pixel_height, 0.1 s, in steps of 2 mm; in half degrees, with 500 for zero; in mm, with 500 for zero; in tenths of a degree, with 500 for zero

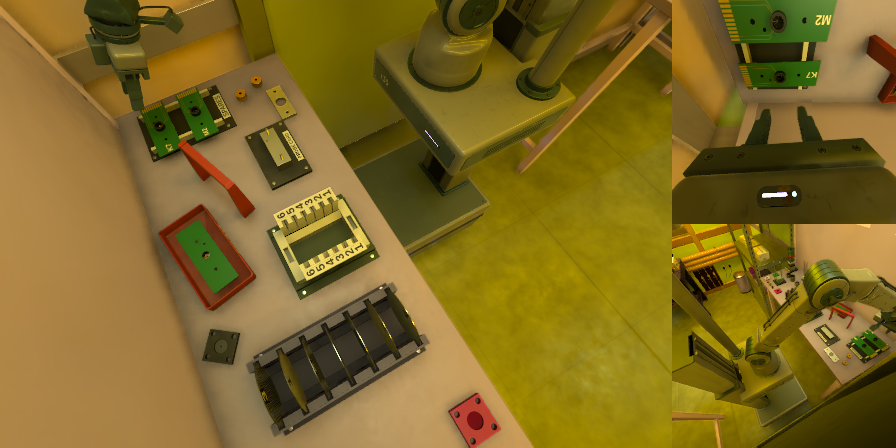R -411 466 462, -34 92 -19, 54 3 -84, 38. Base. Camera 1440, -3 93 37, 100 4 0

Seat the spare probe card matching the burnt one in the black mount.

R143107466497504500500 B500500500
